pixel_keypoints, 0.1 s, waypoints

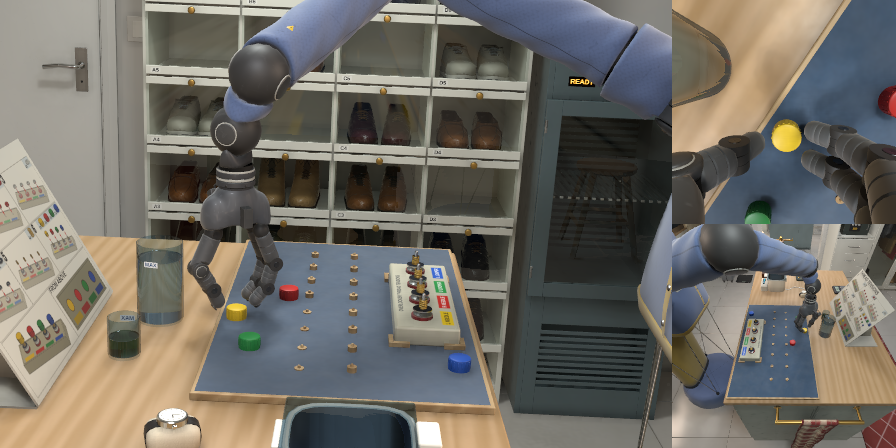R -160 110 1548, -4 96 29, 87 -11 47, 36, tips 0 -30 177, 15 29 178, -15 28 178. Camera 610, 4 -96 -29

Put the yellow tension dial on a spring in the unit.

R399501502384611503414604501t500500500i500500500m500500500
